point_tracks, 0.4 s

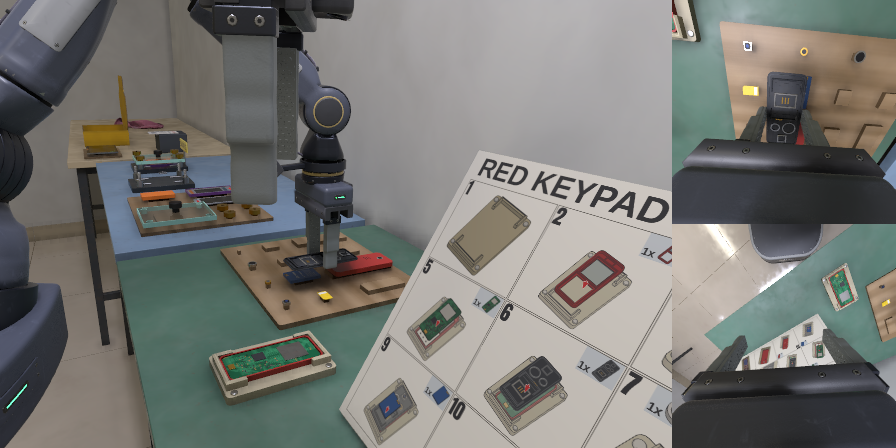R -38 -40 275, -3 95 31, 0 -31 95, 110. L -23 47 740, -2 95 31, -47 -29 84, 49. Base. Camera 336, 3 -95 -31
0: (267.8, -77.8, 0.238)
1: (251.6, 179.5, 0.214)
2: (282.4, 140.0, 0.337)
10: (321.7, 178.8, 0.703)
11: (311.3, 245.5, 0.769)
12: (330.5, 260.4, 0.711)
base: (0.000, 0.000, 0.000)

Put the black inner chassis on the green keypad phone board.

0: (267.3, -78.2, 0.238)
1: (251.2, 179.8, 0.213)
2: (282.2, 139.9, 0.337)
10: (298.9, 198.3, 0.592)
11: (289.3, 274.6, 0.657)
12: (309.3, 294.4, 0.601)
